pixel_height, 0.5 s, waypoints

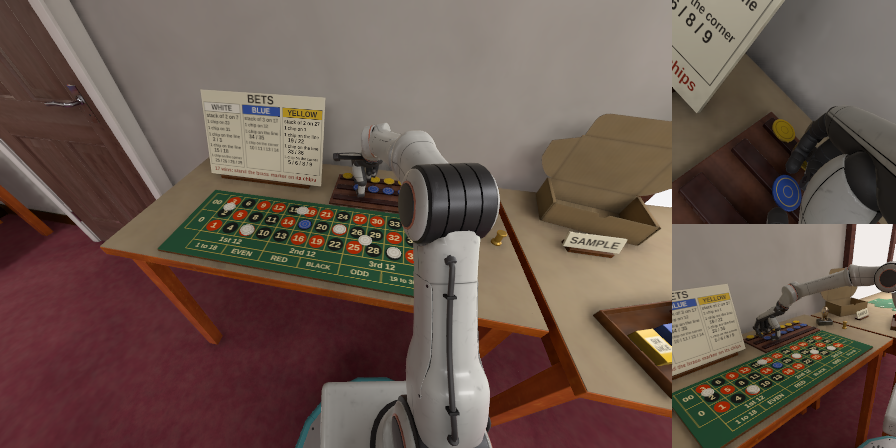R 86 550 782, 0 100 1, -5 -1 100, 29, tips 23 32 155, 23 101 157, 9 62 105, -14 57 94, -30 55 84. Base. Camera 565, 0 69 73, 100 0 0

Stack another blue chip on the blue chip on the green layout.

R357188015500500500488t501509499i501491499m500500495r500500496l500501496 B500500500
